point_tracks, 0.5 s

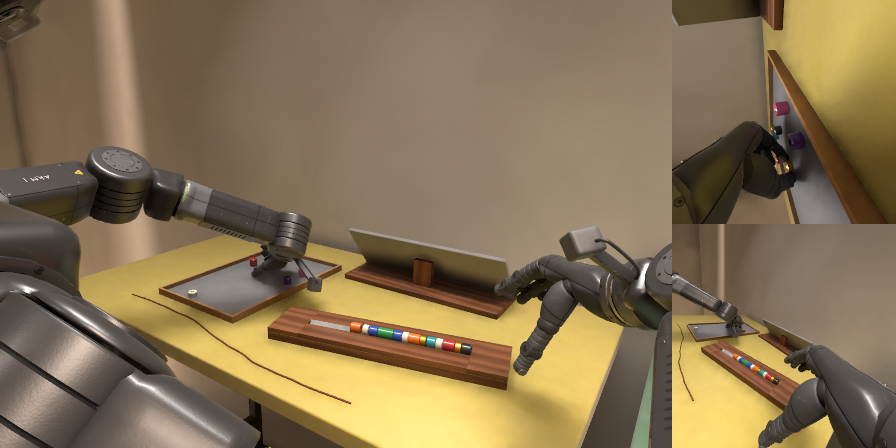R 212 119 587, -45 69 57, 12 -58 80, 96, tips 15 -12 123, 21 106 124, 4 106 125, -13 107 122, -28 104 102. L -165 102 1089, -71 48 52, -46 24 -85, 6, tips 15 -32 125, 15 -63 126, 6 -43 74, -10 -40 66, -21 -39 59. Base. Camera 407, 0 -96 -27
0: (588.1, 257.5, 0.520)
1: (522.2, 362.4, 0.541)
2: (505.2, 289.2, 0.634)
3: (0.015, -0.012, 0.123)
4: (0.021, 0.106, 0.124)
5: (0.004, 0.106, 0.125)
6: (-0.013, 0.107, 0.122)
7: (-0.028, 0.104, 0.102)
10: (296.6, 244.2, 1.027)
11: (256.7, 271.1, 1.078)
12: (263.7, 267.2, 1.100)
13: (0.015, -0.032, 0.125)
14: (0.015, -0.063, 0.126)
15: (0.006, -0.043, 0.074)
16: (-0.010, -0.040, 0.066)
17: (-0.021, -0.039, 0.059)
base: (0.000, 0.000, 0.000)

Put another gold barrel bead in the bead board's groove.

0: (587.9, 257.5, 0.520)
1: (522.0, 362.3, 0.542)
2: (505.1, 289.3, 0.635)
10: (296.7, 233.2, 1.017)
11: (257.7, 260.9, 1.071)
12: (263.1, 258.2, 1.088)
13: (0.015, -0.036, 0.125)
14: (0.016, -0.056, 0.125)
15: (0.006, -0.043, 0.072)
16: (-0.010, -0.040, 0.064)
17: (-0.021, -0.039, 0.058)
